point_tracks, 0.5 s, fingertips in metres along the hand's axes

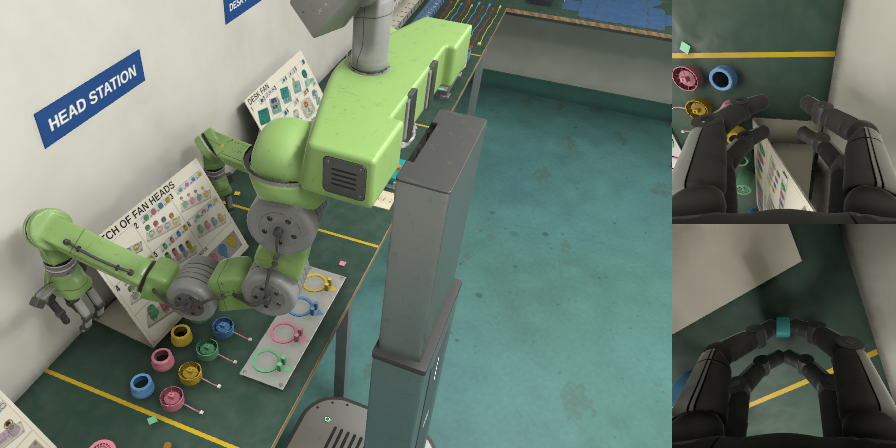R -354 -28 1849, -3 77 64, -61 -52 60, 8, tips 19 -12 146, 18 12 146, -18 5 146, -18 -6 146. L -556 202 1320, -3 77 64, -91 -28 30, 30, tips 18 23 146, 18 -23 147, -18 -23 147, -18 23 146. Base. Camera 1197, 3 -77 -64
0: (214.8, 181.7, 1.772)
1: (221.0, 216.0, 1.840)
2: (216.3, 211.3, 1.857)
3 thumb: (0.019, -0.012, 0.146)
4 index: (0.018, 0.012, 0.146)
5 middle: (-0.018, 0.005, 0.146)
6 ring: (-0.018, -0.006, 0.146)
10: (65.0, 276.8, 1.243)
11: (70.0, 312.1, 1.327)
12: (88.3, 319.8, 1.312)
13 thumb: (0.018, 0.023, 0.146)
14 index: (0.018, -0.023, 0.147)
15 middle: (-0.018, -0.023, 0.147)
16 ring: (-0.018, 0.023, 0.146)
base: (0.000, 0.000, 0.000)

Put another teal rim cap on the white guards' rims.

0: (228.1, 167.4, 1.806)
1: (233.0, 201.0, 1.876)
2: (229.8, 197.8, 1.888)
3 thumb: (0.019, -0.002, 0.142)
4 index: (0.018, -0.003, 0.139)
5 middle: (-0.018, -0.009, 0.139)
6 ring: (-0.018, 0.008, 0.139)
10: (65.1, 276.5, 1.243)
11: (70.2, 312.0, 1.327)
12: (88.4, 319.6, 1.312)
14 index: (0.018, -0.024, 0.146)
15 middle: (-0.018, -0.023, 0.146)
